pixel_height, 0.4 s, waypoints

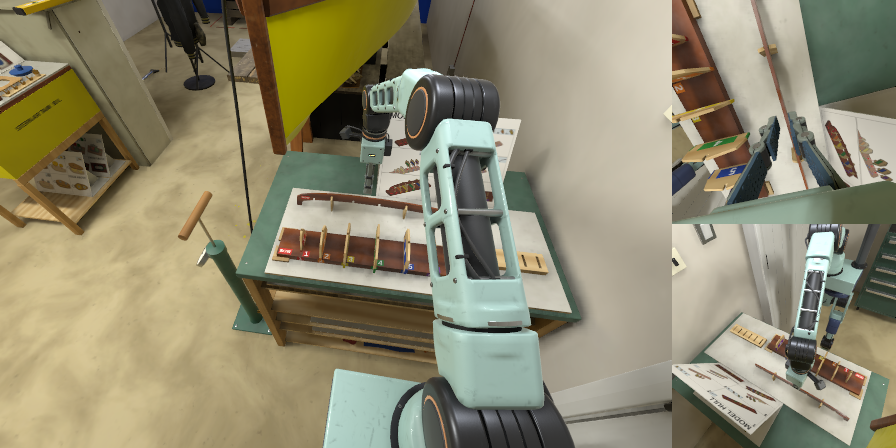R 101 632 657, 0 100 0, 15 0 99, 18. Base. Head 9 52. Camera 772, 0 78 62, 100 0 0

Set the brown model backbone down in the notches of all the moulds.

R366197081501500500499 B500500500 E500500
